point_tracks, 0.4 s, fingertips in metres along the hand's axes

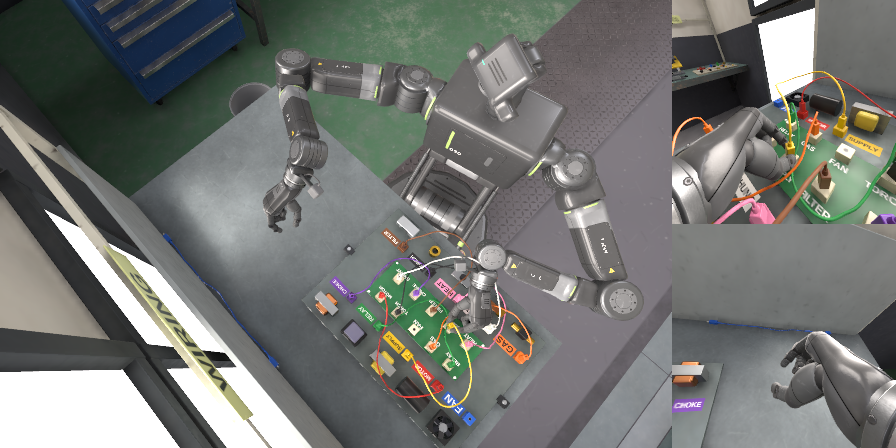R -128 6 1048, 14 64 76, -93 34 -11, 16, tips 15 25 124, 15 69 125, 6 43 74, -10 40 66, -21 39 60. L 316 275 1076, -47 60 65, -27 -80 54, 3, tips 16 -32 124, 17 -54 125, 7 -45 63, -10 -43 56, -22 -41 51. Base. Camera 1169, -1 -33 -94
0: (274.4, 193.4, 0.956)
1: (292.8, 222.8, 1.049)
2: (279.8, 227.5, 1.046)
3 thumb: (0.015, 0.025, 0.124)
4 index: (0.015, 0.069, 0.125)
5 middle: (0.006, 0.043, 0.074)
6 ring: (-0.010, 0.040, 0.066)
7 little: (-0.021, 0.039, 0.060)
10: (484.2, 304.6, 0.998)
11: (450.7, 321.4, 1.082)
12: (454.3, 329.4, 1.070)
13 thumb: (0.016, -0.032, 0.124)
14 index: (0.017, -0.054, 0.125)
15 middle: (0.007, -0.045, 0.063)
16 ring: (-0.010, -0.043, 0.056)
17 little: (-0.022, -0.041, 0.051)
base: (0.000, 0.000, 0.000)

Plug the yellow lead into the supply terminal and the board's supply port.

0: (274.4, 193.3, 0.956)
1: (292.7, 222.6, 1.049)
2: (279.8, 227.3, 1.045)
5 middle: (0.006, 0.044, 0.075)
7 little: (-0.021, 0.040, 0.059)
10: (478.5, 299.9, 1.005)
11: (449.7, 322.3, 1.084)
12: (454.4, 328.5, 1.074)
13 thumb: (0.017, -0.048, 0.119)
14 index: (0.019, -0.039, 0.119)
16 ring: (-0.011, -0.042, 0.056)
17 little: (-0.021, -0.041, 0.051)
